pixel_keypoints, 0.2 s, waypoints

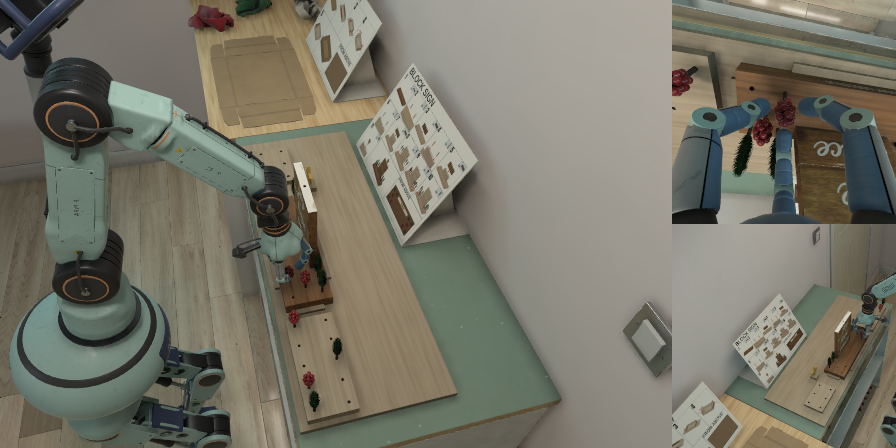R -108 100 1164, 7 64 77, 10 -77 63, 33, tips 0 -24 147, 22 13 147, -22 12 147. Base. Camera 1033, 2 -67 -74

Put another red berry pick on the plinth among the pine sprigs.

R443505481449570484453544481t500500500i500500500m501500500
